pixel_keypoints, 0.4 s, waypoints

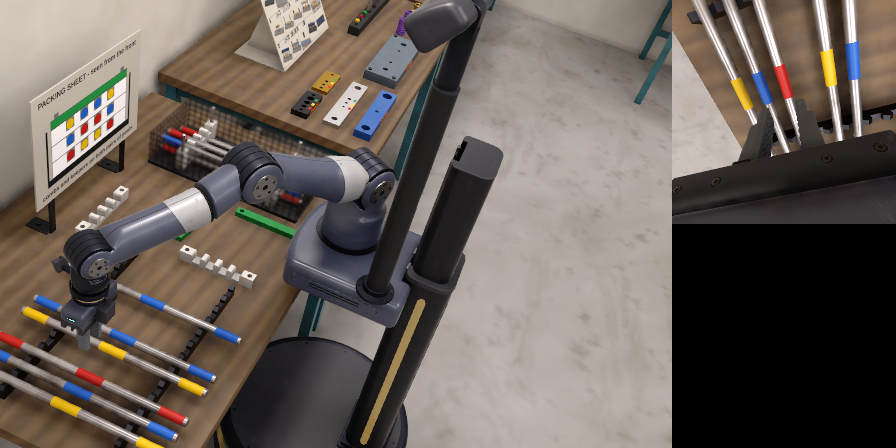R -474 218 1437, -21 74 64, 35 -56 76, 27. Base. Camera 2137, 21 -74 -64

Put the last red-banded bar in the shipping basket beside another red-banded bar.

R255623516248698514263670517 B500500500
